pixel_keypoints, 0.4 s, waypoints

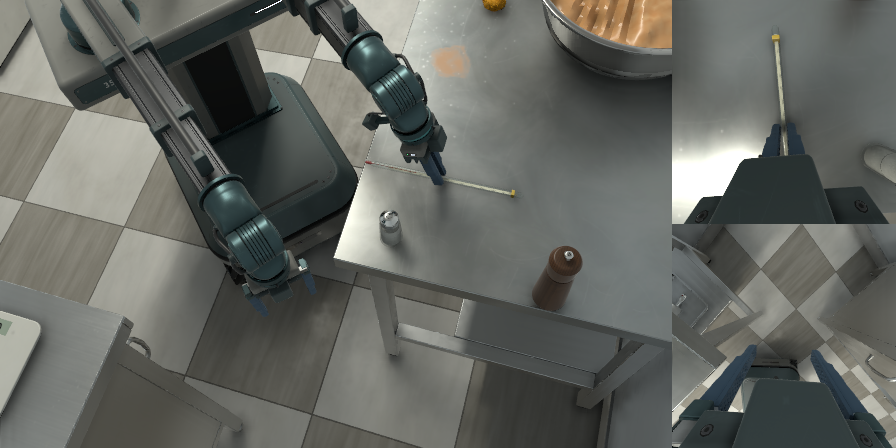R -85 131 1159, 12 43 89, -91 42 -7, 80. L 188 -90 1215, 39 48 79, -31 87 -38, 10. Camera 1093, -12 -43 -90

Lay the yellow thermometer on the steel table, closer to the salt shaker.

R436574504 L582371504599435504603419502
